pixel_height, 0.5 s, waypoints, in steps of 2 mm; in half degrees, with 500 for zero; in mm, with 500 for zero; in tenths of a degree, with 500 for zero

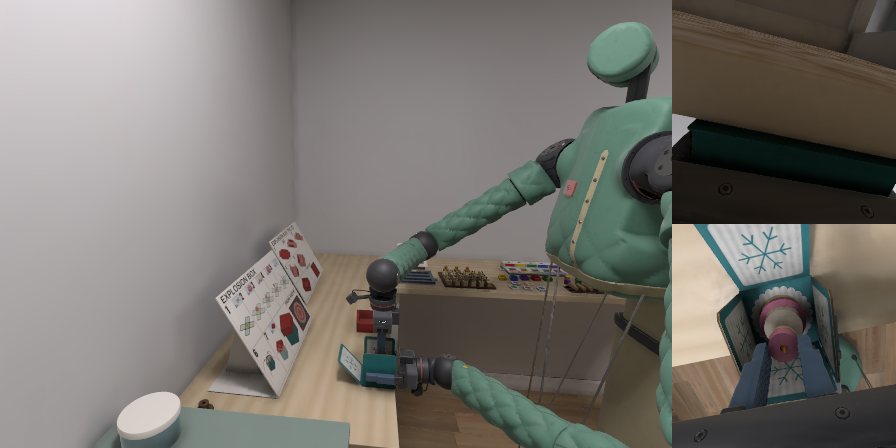R 124 515 816, 0 100 0, 11 0 99, 26. L 99 572 819, -99 0 13, -13 0 -99, 90. Base. Camera 1457, 0 20 98, 100 0 0

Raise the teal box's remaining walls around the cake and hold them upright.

R380351465500500500490 L370364442500500500499 B500500500
